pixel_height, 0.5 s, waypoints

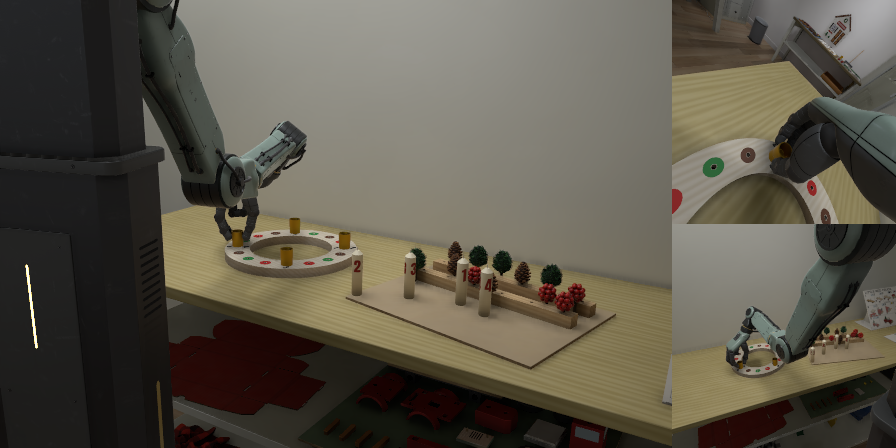R -232 449 1551, 0 100 0, -96 0 28, 23, tips 20 36 149, 31 78 150, 8 78 150, -13 48 80. Base. Camera 506, 0 26 96, 100 -1 0

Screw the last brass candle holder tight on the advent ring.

R237232057500537500483t501512496i499493499m500493498r500500493 B500500500
